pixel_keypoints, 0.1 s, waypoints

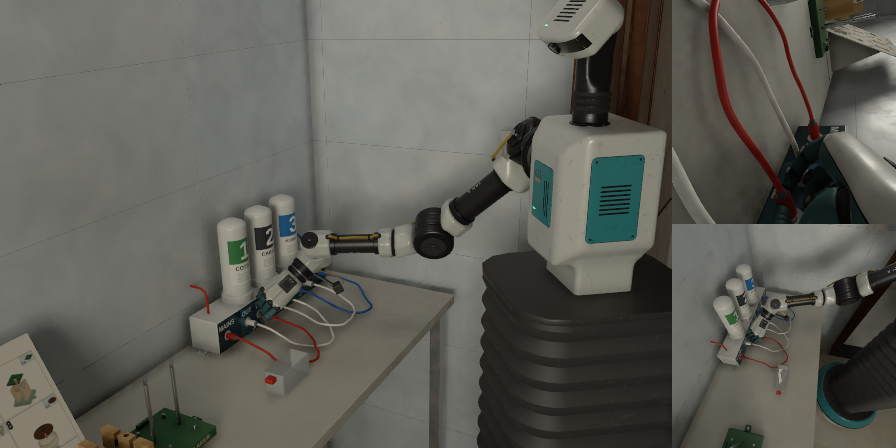R -184 245 1752, -54 67 50, -42 30 -86, 3, tips 19 34 106, 20 58 107, 7 45 62, -10 43 56, -22 42 51. Base. Camera 1646, -4 -94 -33

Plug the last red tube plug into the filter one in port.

R451596499430636498427639502t500516491i502485490m500500500r500500500l501499501 B500499500
